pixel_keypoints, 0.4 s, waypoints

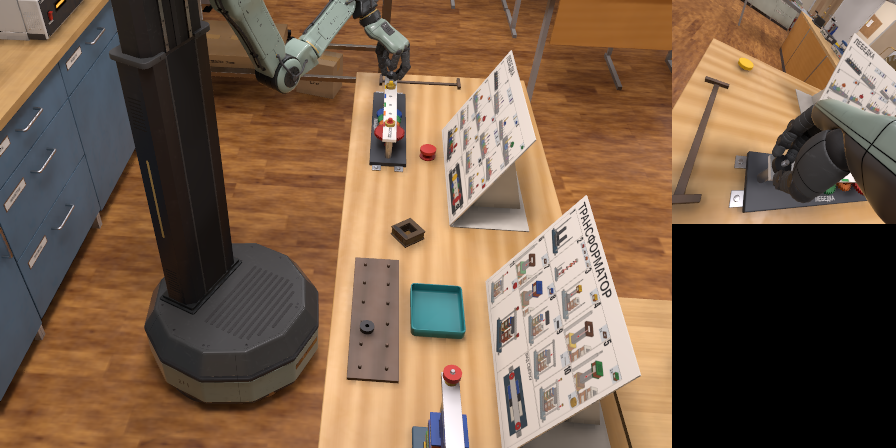R 167 -458 1961, -1 74 68, 86 35 -37, 18, tips 14 37 148, 32 72 149, 8 76 149, -13 52 67. Base. Camera 1053, 2 -75 -66

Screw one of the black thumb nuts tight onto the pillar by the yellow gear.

R557217500552271499557273501t519530489i496486494m499482492r500499501 B500500500
